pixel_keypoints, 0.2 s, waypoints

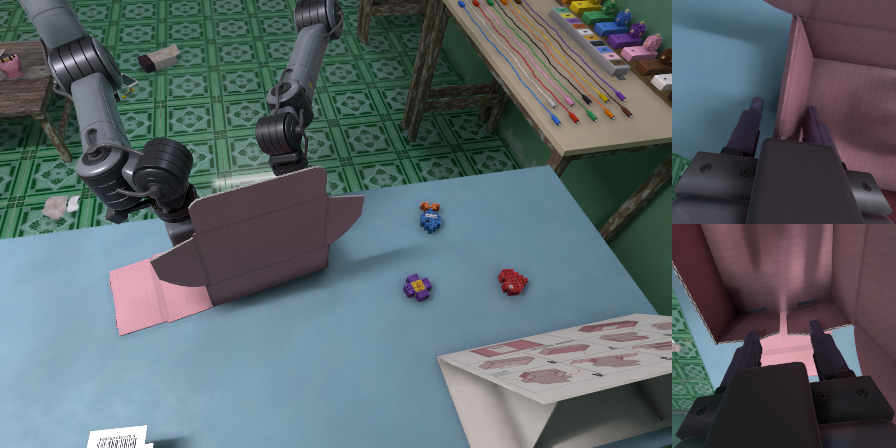R -259 49 778, -7 61 79, 43 73 -53, 57. L -49 8 888, 26 83 49, -91 38 -16, 48. Base. Camera 748, 6 -61 -79

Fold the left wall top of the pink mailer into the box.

R345482516353516516365569515 L460428504464512506492494504 B500500500
